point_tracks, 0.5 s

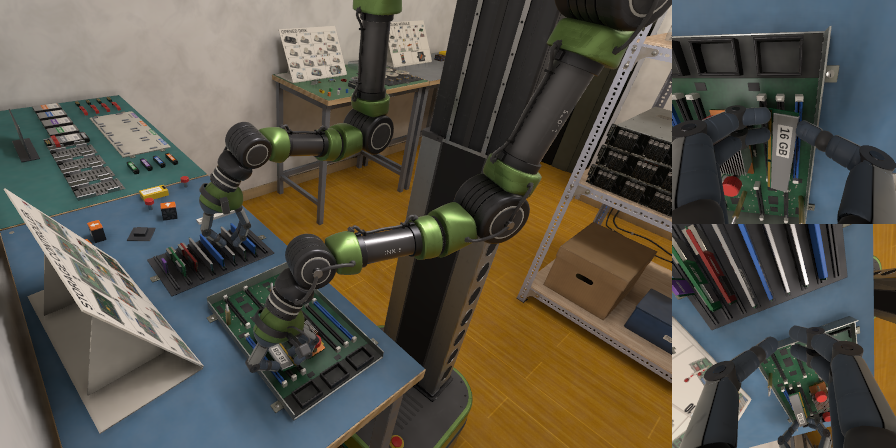R -247 36 945, -2 80 60, 91 -23 35, 12, tips 0 -15 146, 12 14 147, -12 14 147. L -96 267 780, 2 81 58, -83 34 -44, 24, tips 0 20 129, 12 -21 131, -12 -21 131. Base. Camera 702, 7 -82 -57
0: (220.0, 194.5, 0.873)
1: (220.6, 240.1, 0.939)
2: (234.5, 236.7, 0.950)
3: (0.000, -0.015, 0.146)
4: (0.012, 0.014, 0.147)
5: (-0.012, 0.014, 0.147)
10: (277.8, 320.8, 0.711)
11: (274.1, 369.1, 0.771)
12: (294.5, 357.8, 0.790)
13: (0.000, 0.020, 0.129)
14: (0.012, -0.021, 0.131)
15: (-0.012, -0.021, 0.131)
base: (0.000, 0.000, 0.000)

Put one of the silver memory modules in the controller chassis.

0: (211.3, 195.0, 0.838)
1: (221.2, 240.6, 0.911)
2: (235.6, 235.1, 0.919)
3: (0.000, -0.016, 0.146)
5: (-0.012, 0.015, 0.147)
10: (283.6, 303.1, 0.698)
11: (277.9, 352.9, 0.757)
12: (291.9, 346.6, 0.771)
13: (0.000, 0.017, 0.128)
14: (0.012, -0.015, 0.129)
15: (-0.012, -0.017, 0.129)
